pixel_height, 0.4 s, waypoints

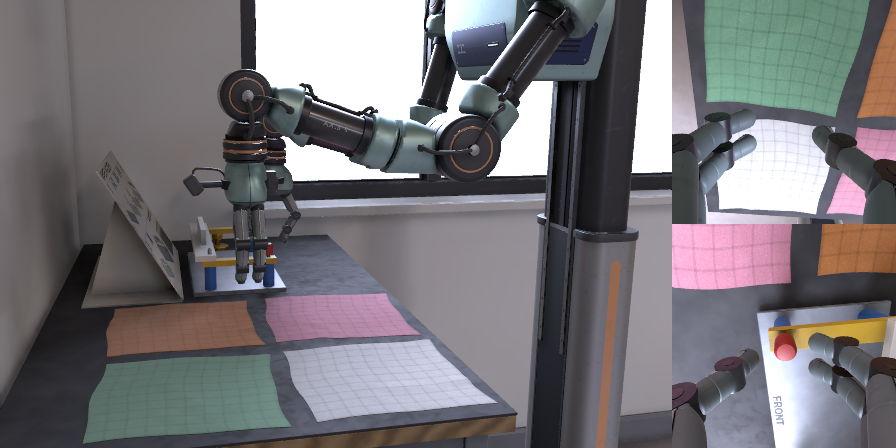R -135 306 1423, -4 100 -2, -98 -4 -21, 39, tips 0 -29 145, 12 28 147, -12 28 147. L -124 249 955, -1 100 0, -27 0 96, 45, tips 0 32 145, 12 -31 147, -12 -30 146. Base. Camera 426, 0 19 98, 100 -1 0

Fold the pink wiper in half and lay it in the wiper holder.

R250216162501500499501t500500500i500500500m500500500 L245264177500501499501t500500500i500500500m500500500 B500500500
